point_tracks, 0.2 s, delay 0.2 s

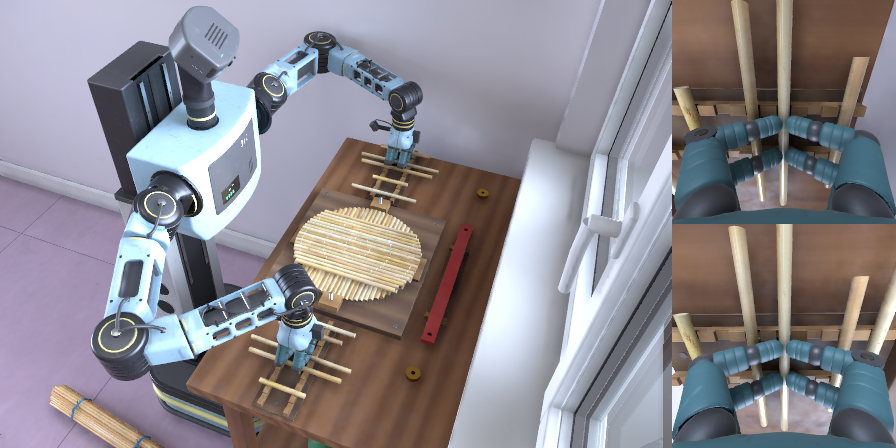R -75 273 1228, -1 71 70, 38 -65 66, 1, tips 19 -8 109, 19 9 109, -19 9 109, -19 -9 109. L 178 -167 1678, 0 72 70, 37 -65 66, 1, tips 19 8 110, 19 -9 110, -19 -9 110, -19 9 110. Base. Camera 1048, 1 -71 -70
0: (296.3, 320.3, 1.144)
1: (296.4, 359.3, 1.221)
2: (300.7, 351.1, 1.235)
3: (0.019, -0.008, 0.109)
4: (0.019, 0.009, 0.109)
5: (-0.019, 0.009, 0.109)
6: (-0.019, -0.009, 0.109)
10: (401.4, 128.7, 1.594)
11: (399.1, 161.6, 1.685)
12: (396.9, 166.0, 1.670)
13: (0.019, 0.008, 0.110)
14: (0.019, -0.009, 0.110)
15: (-0.019, -0.009, 0.110)
16: (-0.019, 0.009, 0.110)
base: (0.000, 0.000, 0.000)

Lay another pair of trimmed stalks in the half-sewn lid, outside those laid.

0: (296.7, 319.1, 1.140)
1: (296.8, 358.0, 1.217)
2: (300.8, 350.3, 1.231)
3: (0.019, -0.006, 0.107)
4: (0.019, 0.005, 0.106)
5: (-0.019, 0.005, 0.106)
6: (-0.019, -0.006, 0.106)
10: (402.1, 126.8, 1.589)
11: (399.7, 160.1, 1.680)
12: (397.6, 164.2, 1.666)
13: (0.019, 0.005, 0.107)
14: (0.019, -0.005, 0.106)
15: (-0.019, -0.005, 0.106)
16: (-0.019, 0.005, 0.106)
